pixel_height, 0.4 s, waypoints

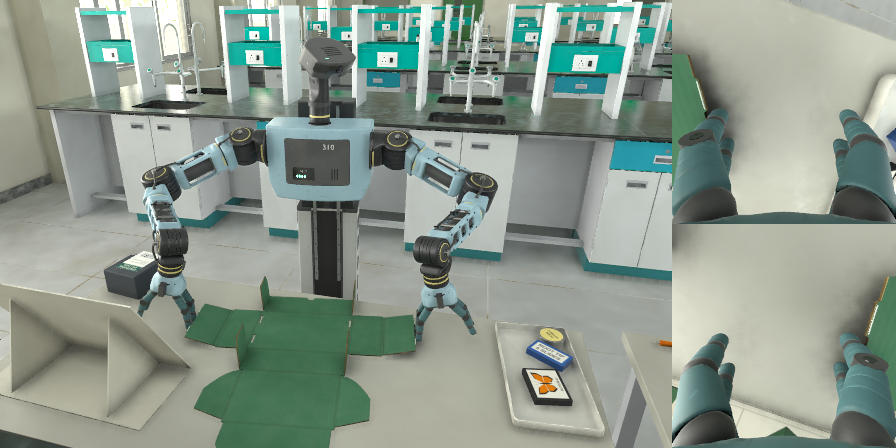R -452 741 1111, -21 98 2, 97 21 -9, 112, tips 19 -66 131, 19 67 131, -19 66 131, -19 -66 131. L 264 740 1041, 21 98 -2, 97 -21 -9, 112, tips 19 66 131, 19 -66 131, -19 -66 131, -19 66 131. Base. Camera 771, 0 40 92, 100 1 0

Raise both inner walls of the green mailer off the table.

R168313032499500493500t500500500i500500500m500501500r500500500 L440327033501500507500i500500500m500499500 B500500500
